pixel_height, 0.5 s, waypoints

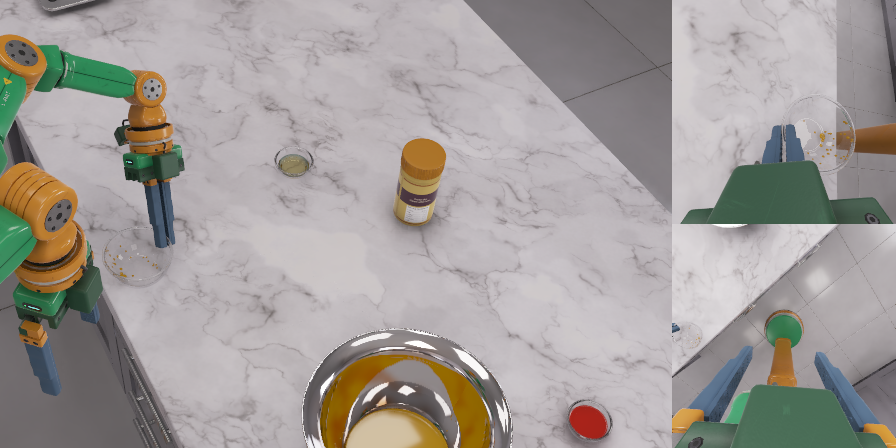R -207 879 554, 0 100 0, -27 0 -96, 80. L -171 1182 945, 15 82 -55, -72 -29 -62, 4. Camera 1227, 6 77 64, 100 -7 0

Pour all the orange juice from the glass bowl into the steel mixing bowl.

R070346348500500500500 L163235049500500500532
